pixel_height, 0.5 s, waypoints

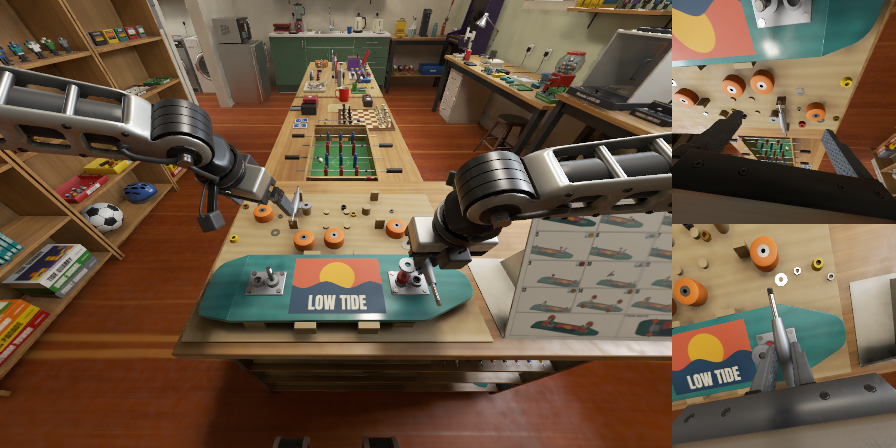R 169 343 248, 2 97 26, 100 -2 1, 20. L -152 299 357, 14 88 45, -95 0 31, 110. Base. Head 0 45. Camera 469, 0 71 71, 100 0 0

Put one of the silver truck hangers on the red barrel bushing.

R424262116501501500481 L262203170 B500500500 E499500
